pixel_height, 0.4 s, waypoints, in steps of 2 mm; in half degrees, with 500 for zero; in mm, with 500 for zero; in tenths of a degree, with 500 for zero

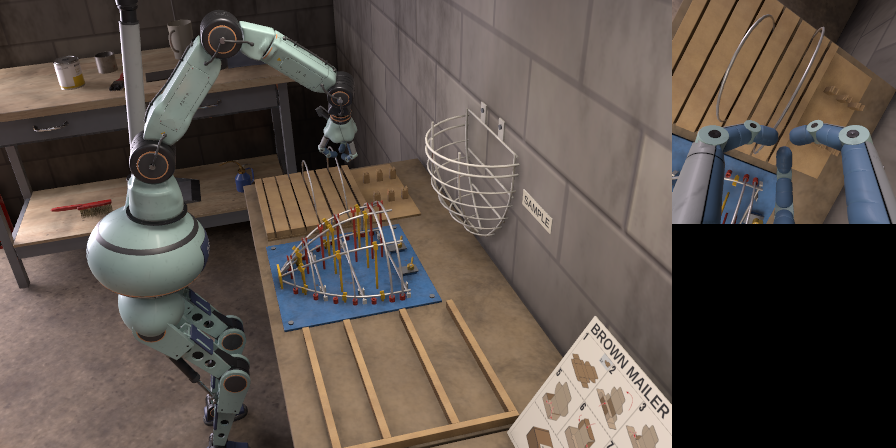R -49 884 1813, -7 94 33, 98 0 21, 15, tips 0 -16 132, 14 8 132, -13 8 132. Base. Camera 1871, -4 53 85, 100 7 0

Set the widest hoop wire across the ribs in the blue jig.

R338161480501500497501t500500500i500500500m500500500 B500499500
